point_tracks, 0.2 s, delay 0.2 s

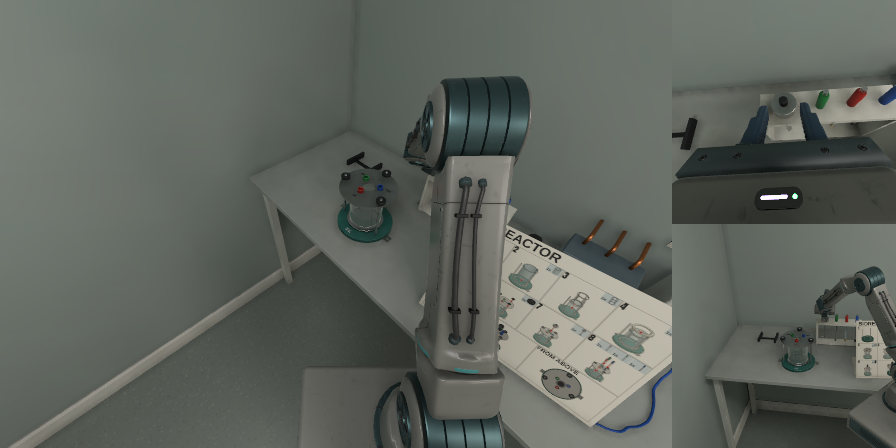R 332 -177 834, 59 2 81, 66 56 -50, 42. Base. Camera 733, 0 -67 -74
0: (432.9, 156.0, 0.737)
1: (436.4, 159.8, 0.850)
2: (454.1, 169.0, 0.819)
base: (0.000, 0.000, 0.000)

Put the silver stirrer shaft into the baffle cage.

0: (437.2, 160.6, 0.783)
1: (440.0, 163.6, 0.895)
2: (456.8, 172.5, 0.865)
